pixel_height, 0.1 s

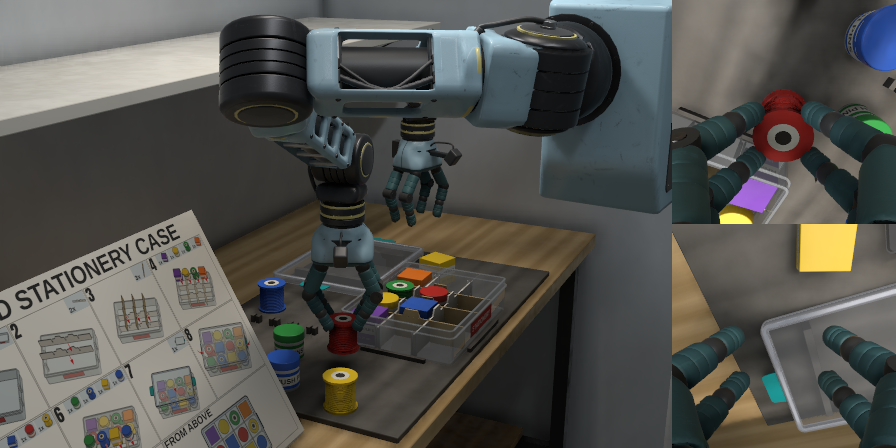R 138 470 1571, 0 100 0, -70 0 -71, 52, tips 19 -34 131, 19 34 131, -19 34 131, -19 -34 131. L 5 496 1169, 0 100 0, -100 0 5, 24, tips 19 19 131, 19 -21 131, -19 -21 131, -19 20 131. Base. Camera 580, 0 30 95, 100 1 0

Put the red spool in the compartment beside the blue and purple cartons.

R415211110500500500501t500500500i500500500m500500500r500500500 L345282130500502500485t500494498i500510497m500510497r500492498 B500500500
